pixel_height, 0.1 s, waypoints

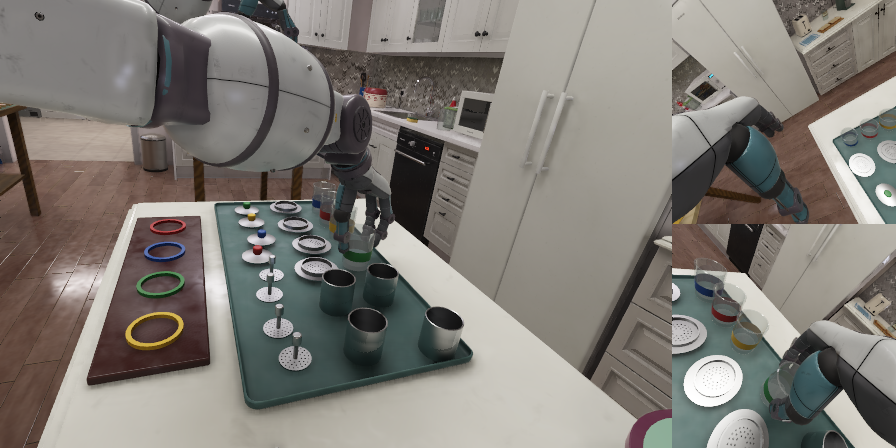R 75 294 631, 0 100 0, 71 0 71, 51, tips 21 21 153, 30 93 154, 6 93 155. L -183 -31 992, 0 100 0, -92 0 -38, 119, tips 22 14 152, 30 -130 154, 6 -130 154. Camera 353, 4 39 92, 99 -11 0

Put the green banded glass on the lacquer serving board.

R358230075500500500485t501511499i500492499m500495499 L263047383500500500500
